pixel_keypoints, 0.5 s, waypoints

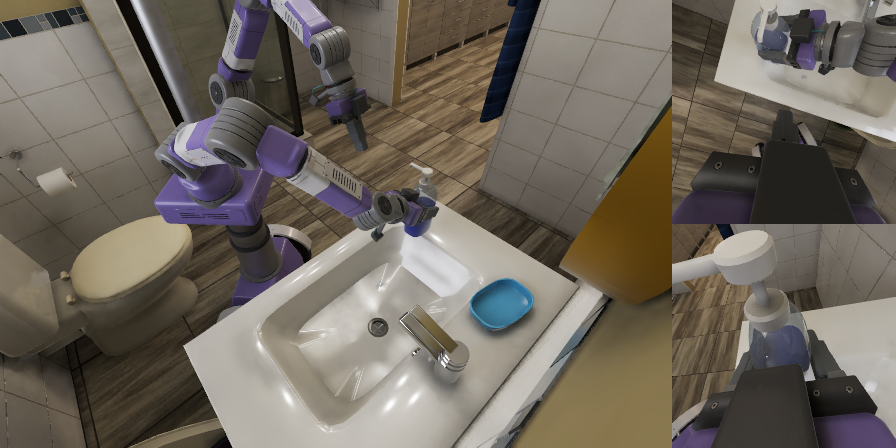R 228 -49 832, 68 -10 73, 66 52 -54, 61. L 62 -194 779, 34 81 47, -66 56 -49, 0. Camera 701, -7 -69 -72

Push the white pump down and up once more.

R578453565588442555609459565 L495268574505340583510336583
